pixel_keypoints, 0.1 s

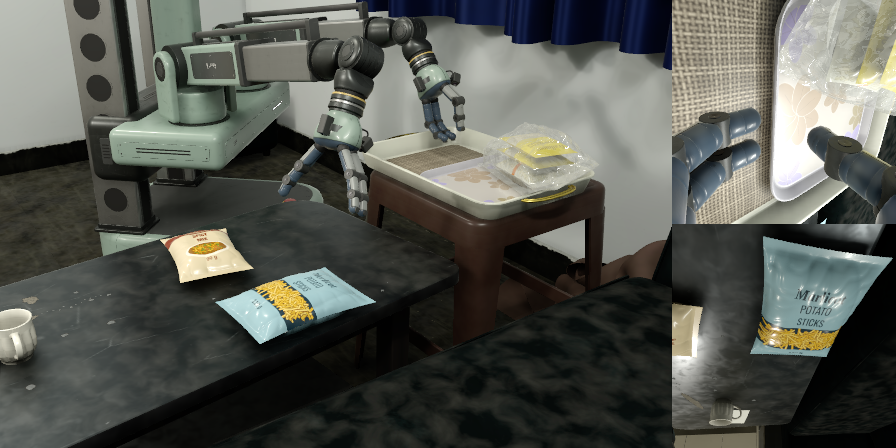R -28 -42 1191, -29 96 -2, 74 21 -64, 126, tips 0 -83 142, 12 85 141, -12 86 141. L 252 -203 1546, 37 91 -19, 41 -34 -85, 30, tips 0 24 145, 12 -23 146, -12 -23 146. Camera 1020, -2 -92 -40

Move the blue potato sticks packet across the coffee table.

R502365497t500500500i500500500m500500500 L594285500623349498608367502t500500500i500500500m500500500
